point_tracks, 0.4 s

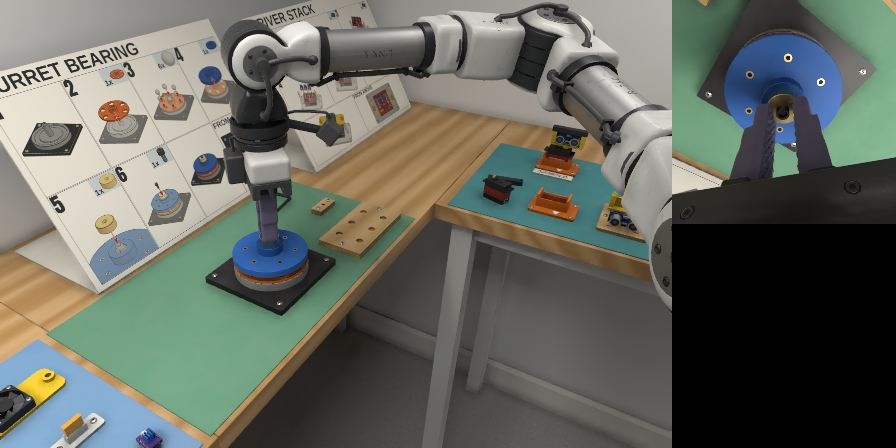R -90 4 697, 0 84 54, 30 51 -81, 16. Base. Camera 453, 0 -85 -53
0: (260.2, 141.8, 0.633)
1: (264.3, 219.0, 0.711)
2: (269.6, 233.1, 0.683)
base: (0.000, 0.000, 0.000)

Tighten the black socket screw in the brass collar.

0: (259.9, 141.9, 0.632)
1: (254.9, 223.2, 0.702)
2: (279.5, 228.2, 0.692)
